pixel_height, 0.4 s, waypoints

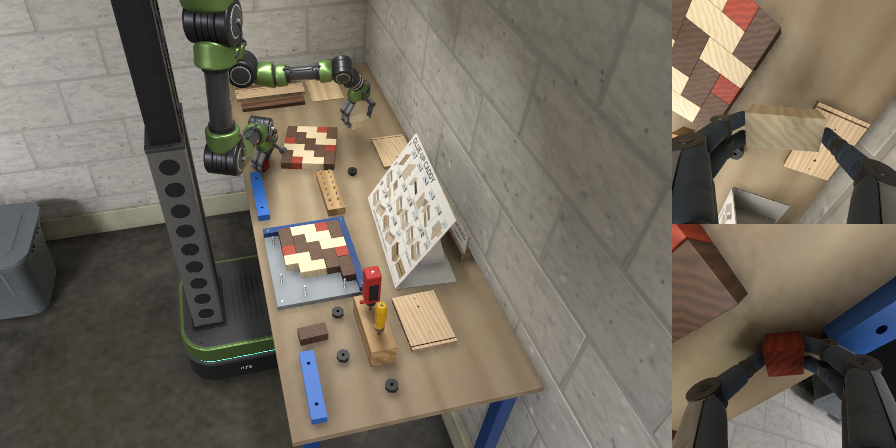R -272 1319 1697, -22 97 10, -43 0 -90, 36, tips 0 -26 145, 12 27 146, -12 26 146. L 84 1209 1824, 0 100 1, 86 0 51, 75, tips 0 47 145, 12 -46 147, -12 -46 147. Base. Camera 1345, 0 69 72, 100 0 0

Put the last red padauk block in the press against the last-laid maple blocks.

R264153080499507498484t500512497i500491498m500491498 L357118136500500500485t500493500i500507500m500506500 B500500500
